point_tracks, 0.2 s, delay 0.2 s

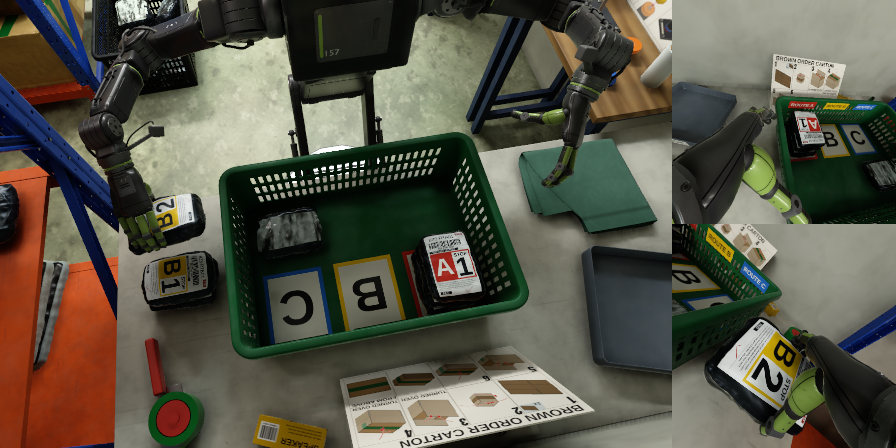R -405 -5 991, 11 57 81, 36 74 -57, 96, tips 15 -17 119, 21 119 114, 4 117 118, -13 116 117, -28 112 97. L 391 -151 896, -71 38 59, -30 -93 24, 96, tips 15 33 110, 21 -126 111, 4 -126 112, -12 -127 108, -29 -120 89. Base. Camera 1087, -1 -41 -91
0: (130.9, 187.3, 0.894)
1: (153.4, 202.7, 1.024)
2: (160.2, 240.4, 0.959)
3: (0.015, -0.017, 0.119)
4: (0.021, 0.119, 0.114)
5: (0.004, 0.117, 0.118)
6: (-0.013, 0.116, 0.117)
7: (-0.028, 0.112, 0.097)
10: (586.8, 119.0, 0.825)
11: (514.2, 124.8, 0.910)
12: (536.8, 174.8, 0.883)
13: (0.015, 0.033, 0.110)
14: (0.021, -0.126, 0.111)
15: (0.004, -0.126, 0.112)
16: (-0.012, -0.127, 0.108)
17: (-0.029, -0.120, 0.089)
base: (0.000, 0.000, 0.000)

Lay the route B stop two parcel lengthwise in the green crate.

0: (130.2, 196.0, 0.825)
1: (159.2, 220.7, 0.950)
2: (173.9, 250.7, 0.872)
3: (0.014, 0.012, 0.125)
4: (0.021, 0.108, 0.119)
5: (0.004, 0.108, 0.120)
6: (-0.013, 0.108, 0.120)
7: (-0.029, 0.113, 0.097)
10: (586.9, 119.4, 0.825)
11: (514.3, 125.1, 0.910)
12: (536.8, 175.2, 0.883)
17: (-0.030, -0.122, 0.086)
